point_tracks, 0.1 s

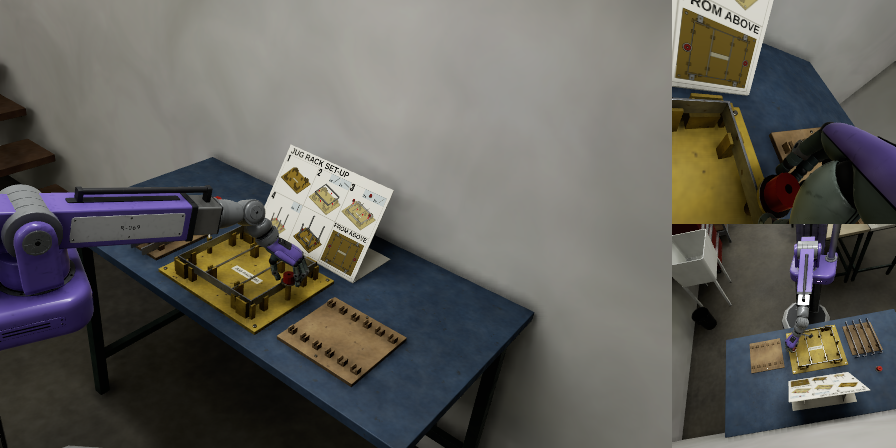R -132 146 1773, -9 86 50, 100 9 3, 40, tips 15 20 122, 21 75 123, 4 75 123, -13 75 120, -28 77 107. Base. Camera 1105, 9 -86 -50
0: (289.8, 239.1, 1.713)
1: (276.5, 275.0, 1.772)
2: (298.0, 277.0, 1.773)
3: (0.015, 0.020, 0.122)
4: (0.021, 0.075, 0.123)
5: (0.004, 0.075, 0.123)
6: (-0.013, 0.075, 0.120)
7: (-0.028, 0.077, 0.107)
base: (0.000, 0.000, 0.000)

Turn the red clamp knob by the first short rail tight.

0: (289.6, 239.2, 1.710)
1: (277.1, 277.9, 1.759)
2: (297.4, 274.0, 1.783)
4: (0.021, 0.074, 0.123)
7: (-0.027, 0.077, 0.108)
